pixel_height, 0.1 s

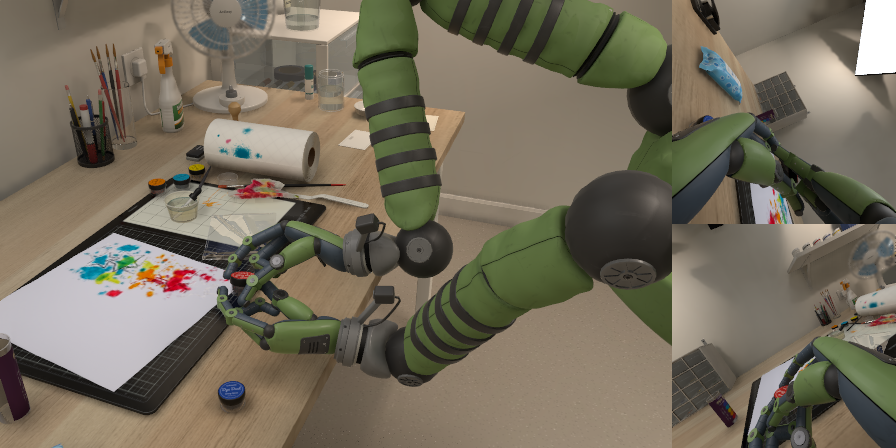R -126 524 748, -82 41 -39, -50 -21 84, 21, tips 15 16 147, 16 66 145, 7 36 66. L -124 535 764, -69 -20 70, 71 -2 70, 32, tips 16 -7 146, 15 -73 144, 6 -35 78. Camera 646, 0 50 87, 100 -1 0

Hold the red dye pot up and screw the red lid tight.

R240283122500500500484t499508500i501487496m500500501 L245285110489500501499t499500500i500500500m500501500
